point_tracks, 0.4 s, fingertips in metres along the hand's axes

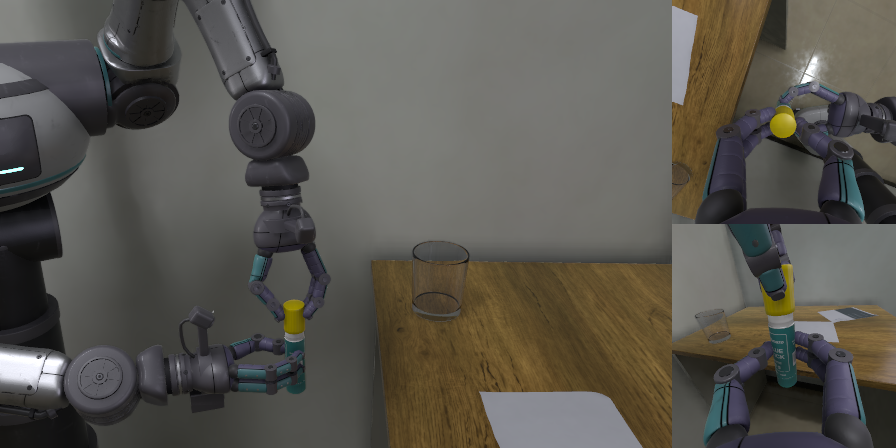R -43 128 618, 96 -10 27, 29 38 -88, 13, tips 0 -12 95, 8 12 96, -8 12 96. L -41 79 600, 9 98 16, -95 13 -27, 13, tips 0 13 96, 8 -12 97, -8 -12 97. Camera 1257, 1 -92 -39
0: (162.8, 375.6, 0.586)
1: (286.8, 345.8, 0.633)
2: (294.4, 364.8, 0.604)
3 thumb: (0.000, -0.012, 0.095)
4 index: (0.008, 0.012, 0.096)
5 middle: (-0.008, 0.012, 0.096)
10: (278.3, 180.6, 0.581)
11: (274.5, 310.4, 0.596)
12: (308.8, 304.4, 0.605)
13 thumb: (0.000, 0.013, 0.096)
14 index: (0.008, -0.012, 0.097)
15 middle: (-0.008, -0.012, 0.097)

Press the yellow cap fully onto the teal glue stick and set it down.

0: (163.0, 375.5, 0.586)
1: (288.3, 349.3, 0.627)
2: (293.0, 360.8, 0.610)
3 thumb: (0.000, 0.013, 0.079)
4 index: (0.008, -0.011, 0.083)
5 middle: (-0.008, -0.012, 0.083)
10: (278.1, 194.5, 0.586)
11: (281.0, 321.7, 0.603)
12: (301.6, 317.9, 0.608)
13 thumb: (0.000, -0.013, 0.078)
14 index: (0.008, 0.011, 0.085)
15 middle: (-0.008, 0.010, 0.085)
